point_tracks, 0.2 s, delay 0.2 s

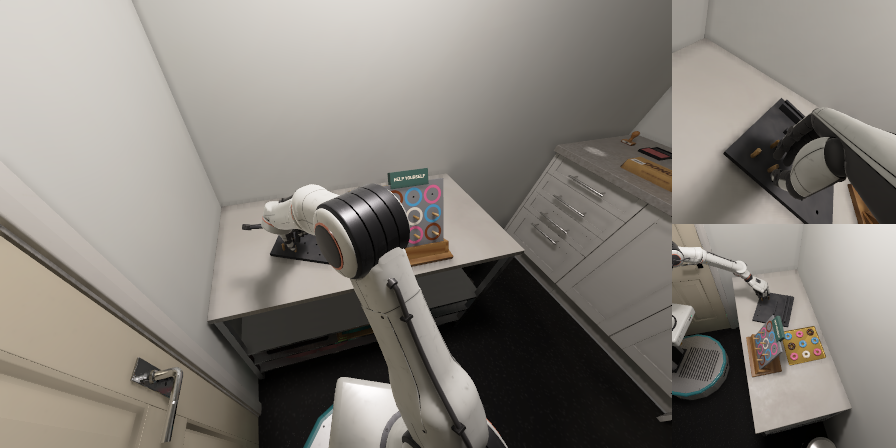R -166 73 958, 3 72 70, 5 -70 72, 16, tips 21 48 177, 34 85 178, 9 85 178, -14 57 94, -30 56 85. Base. Head 8 45. Camera 799, 0 -71 -70
0: (287.5, 219.4, 0.875)
1: (291.9, 245.2, 0.945)
2: (293.4, 238.3, 0.971)
3: (0.021, 0.048, 0.177)
4: (0.034, 0.085, 0.178)
5: (0.009, 0.085, 0.178)
6: (-0.014, 0.057, 0.094)
7: (-0.030, 0.056, 0.085)
base: (0.000, 0.000, 0.000)
head: (0.135, 0.777)

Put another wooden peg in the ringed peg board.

0: (288.6, 222.3, 0.885)
1: (292.8, 246.3, 0.960)
2: (293.6, 242.5, 0.975)
3: (0.021, 0.057, 0.177)
4: (0.034, 0.074, 0.179)
5: (0.009, 0.075, 0.178)
